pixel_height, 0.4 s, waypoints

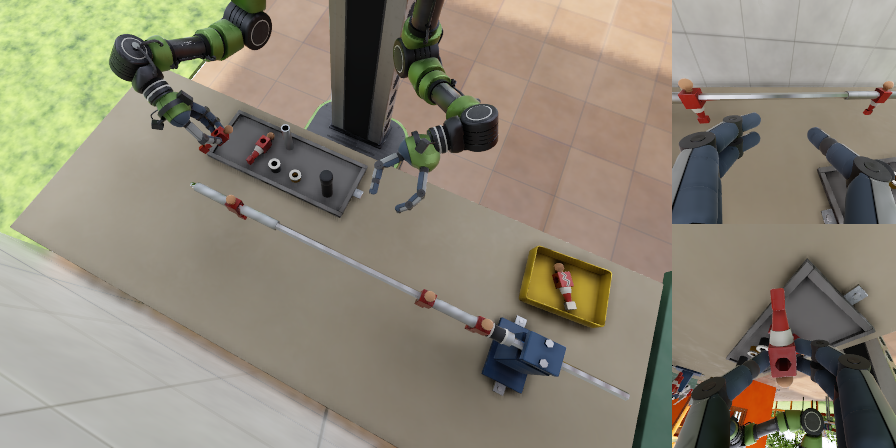R -310 780 535, 56 83 -4, -24 21 95, 21, tips 0 -21 145, 12 18 146, -12 17 147. L 109 710 326, -58 34 -74, -79 0 62, 51, tips 0 35 145, 12 -34 147, -12 -34 147. Base. Camera 889, -1 94 35, 100 1 0

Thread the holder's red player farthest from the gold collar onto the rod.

R193148133504532440485t500516494i500487495m500485494 L387196179500500500501t500500500i500499500m500500500 B500500500
